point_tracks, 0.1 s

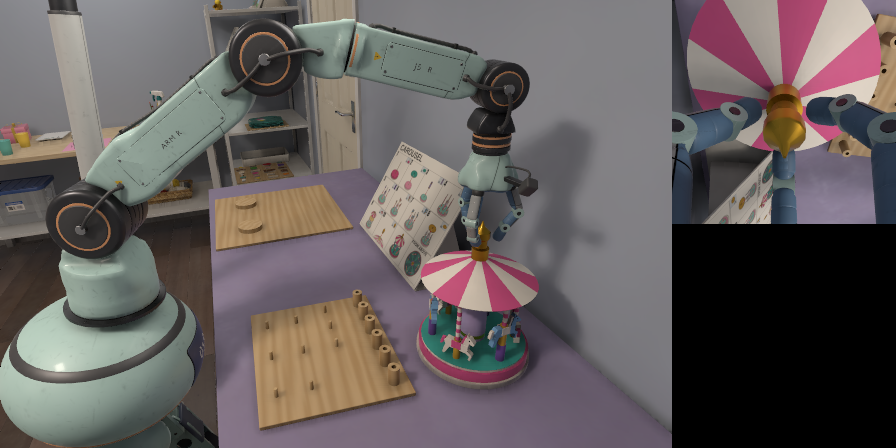R 259 16 766, 5 91 42, -99 -1 15, 36, tips 0 -26 147, 23 13 146, -23 13 146. Base. Camera 616, -5 -90 -42
0: (487.7, 167.1, 0.715)
1: (497.7, 232.3, 0.761)
2: (464.7, 231.8, 0.770)
3: (0.000, -0.026, 0.147)
4: (0.023, 0.013, 0.146)
5: (-0.023, 0.013, 0.146)
base: (0.000, 0.000, 0.000)

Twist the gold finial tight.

0: (487.6, 167.1, 0.715)
1: (497.6, 232.2, 0.762)
2: (464.7, 232.0, 0.769)
5: (-0.022, 0.012, 0.146)
